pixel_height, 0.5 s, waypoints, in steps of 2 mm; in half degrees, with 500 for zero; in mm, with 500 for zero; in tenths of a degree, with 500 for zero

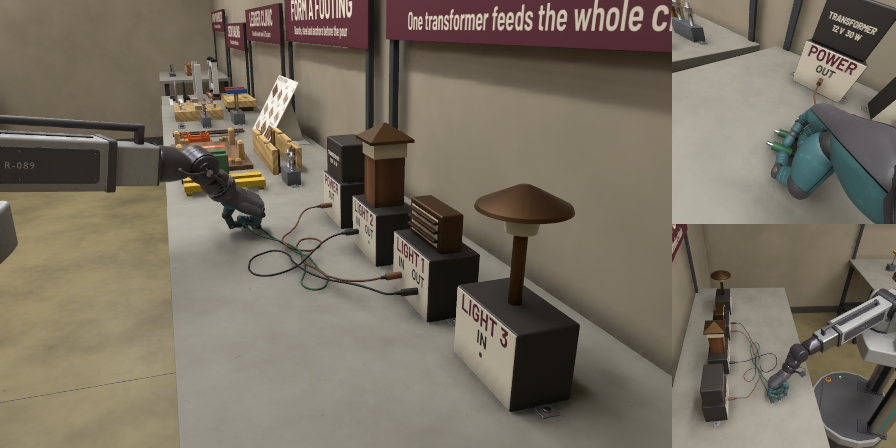R -226 453 1294, -16 93 32, 91 2 41, 0, tips 18 36 105, 19 56 103, 7 33 78, -8 29 70, -16 30 61. Base. Camera 1309, -1 33 95, 100 2 0

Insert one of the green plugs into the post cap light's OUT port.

R253222439500530498500t500506495i501495498m500498494r500499495l500501497 B500500500
